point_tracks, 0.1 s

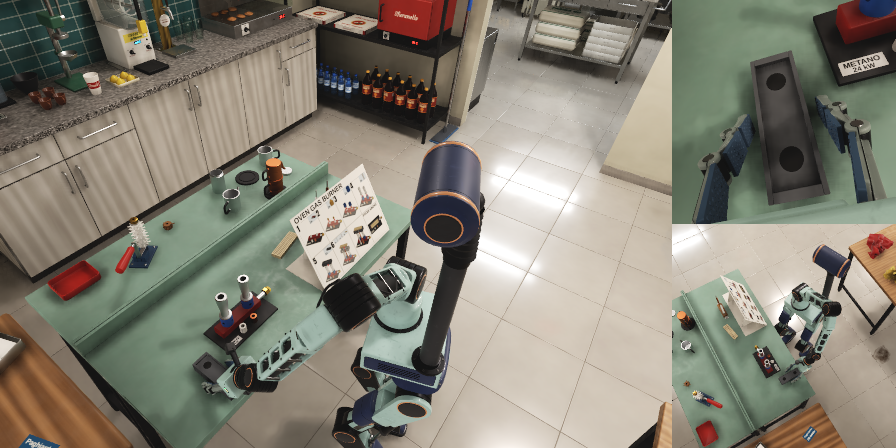R -341 441 1263, -57 25 78, 60 -53 60, 77. Base. Camera 1199, 1 -75 -66
0: (234.2, 375.0, 1.169)
1: (205.3, 386.3, 1.233)
2: (230.5, 361.9, 1.292)
base: (0.000, 0.000, 0.000)

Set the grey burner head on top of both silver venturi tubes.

0: (234.2, 375.0, 1.169)
1: (210.7, 381.1, 1.245)
2: (225.4, 366.7, 1.280)
